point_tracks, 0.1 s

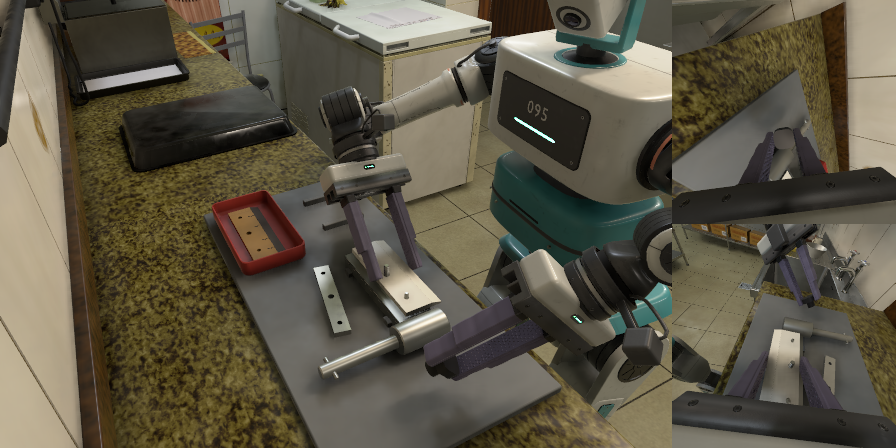R 87 63 753, 30 94 -18, -90 21 -39, 57. L 129 157 588, -71 53 47, -70 -51 -50, 36. Base. Camera 543, -5 -82 -58
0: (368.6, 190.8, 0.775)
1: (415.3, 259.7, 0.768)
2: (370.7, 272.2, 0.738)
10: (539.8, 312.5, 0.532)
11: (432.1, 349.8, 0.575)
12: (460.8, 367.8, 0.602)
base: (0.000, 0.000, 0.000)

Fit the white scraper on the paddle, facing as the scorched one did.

0: (368.6, 193.3, 0.778)
1: (412.4, 262.8, 0.769)
2: (373.7, 273.8, 0.743)
10: (540.0, 312.5, 0.532)
11: (441.7, 355.7, 0.583)
12: (452.1, 362.2, 0.593)
